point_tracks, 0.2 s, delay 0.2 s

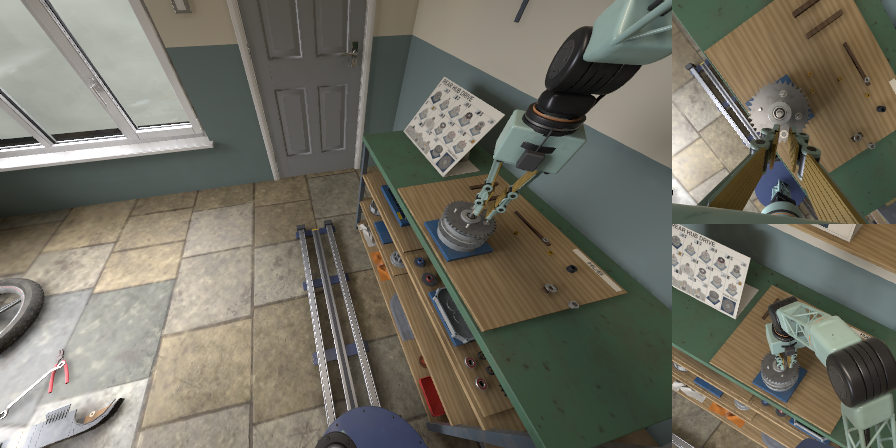R 415 -44 617, 3 63 78, 87 37 -33, 17. Camera 647, 0 -64 -77
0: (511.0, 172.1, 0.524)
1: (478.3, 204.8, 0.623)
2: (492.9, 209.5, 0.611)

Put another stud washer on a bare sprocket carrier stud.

0: (495.7, 185.0, 0.551)
1: (466.5, 214.6, 0.649)
2: (478.7, 219.3, 0.638)
